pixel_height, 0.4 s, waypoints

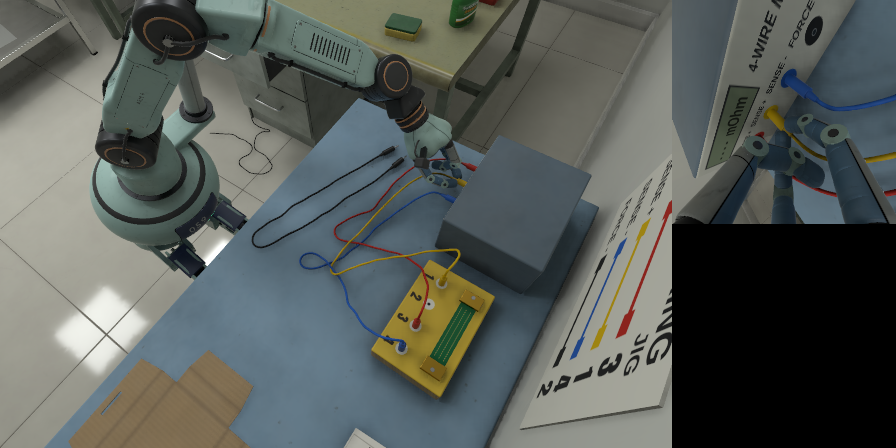R 199 696 490, 58 74 -34, -58 67 47, 16, tips 0 28 101, 10 4 146, -8 3 145. Base. Camera 744, -6 87 49, 100 6 0

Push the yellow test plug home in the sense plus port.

R457177049500500499515t500500500i511507499m489507498 B500500500
